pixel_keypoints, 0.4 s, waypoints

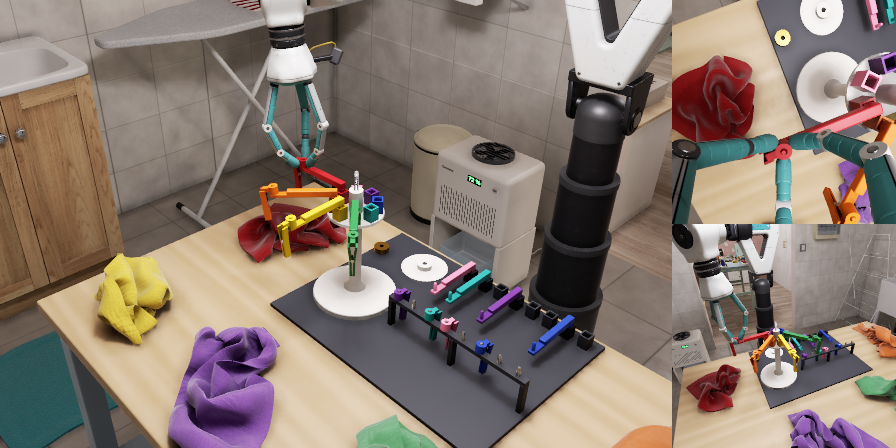R -57 -113 1249, 10 89 45, -17 46 -87, 13, tips 0 -13 199, 11 6 199, -12 6 199. Base. Camera 803, 0 -84 -54

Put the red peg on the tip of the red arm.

R458304500469396502465409498t500498500i503502500m498501500 B500500500
